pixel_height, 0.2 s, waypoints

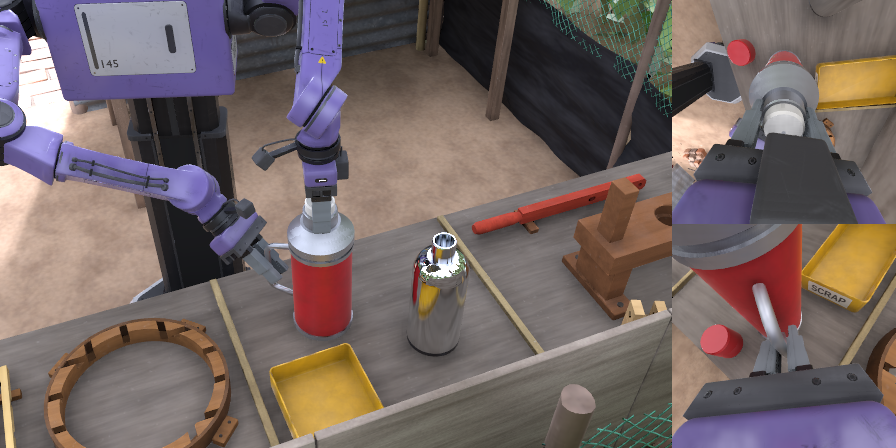R -115 1001 957, 67 67 -31, -41 0 -91, 15. L -32 841 938, 0 100 0, 10 0 -99, 57. Camera 1110, 0 68 73, 100 1 0

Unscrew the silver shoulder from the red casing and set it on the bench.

R275271108500500500485 L319209274500500500490
